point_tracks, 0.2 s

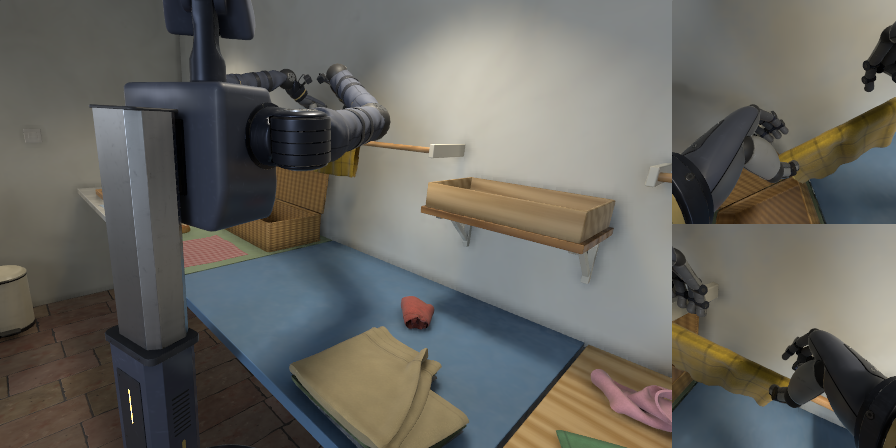R 59 -339 1339, -7 85 51, 75 -29 60, 29, tips 15 16 124, 15 77 125, 6 44 74, -10 40 66, -22 39 60. L -55 -380 1459, 20 95 22, -75 30 -60, 46, tips 15 -16 125, 21 -77 125, 4 -77 125, -13 -78 122, -27 -80 109. Base. Camera 556, 5 -96 -27
0: (354.6, 95.4, 1.277)
1: (346.3, 130.6, 1.324)
2: (356.1, 128.6, 1.353)
3: (0.015, 0.016, 0.124)
4: (0.015, 0.077, 0.125)
5: (0.006, 0.044, 0.074)
6: (-0.010, 0.040, 0.066)
7: (-0.022, 0.039, 0.060)
10: (314.6, 95.7, 1.433)
11: (314.7, 128.1, 1.440)
12: (327.5, 125.7, 1.479)
13: (0.015, -0.016, 0.125)
14: (0.021, -0.077, 0.125)
15: (0.004, -0.077, 0.125)
16: (-0.013, -0.078, 0.122)
17: (-0.027, -0.080, 0.109)
base: (0.000, 0.000, 0.000)

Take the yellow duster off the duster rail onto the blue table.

0: (355.4, 97.0, 1.278)
1: (346.9, 132.1, 1.324)
2: (356.7, 130.2, 1.354)
5: (0.006, 0.044, 0.073)
7: (-0.021, 0.039, 0.060)
10: (315.2, 96.8, 1.433)
11: (315.2, 129.2, 1.439)
12: (328.1, 126.9, 1.479)
14: (0.021, -0.078, 0.125)
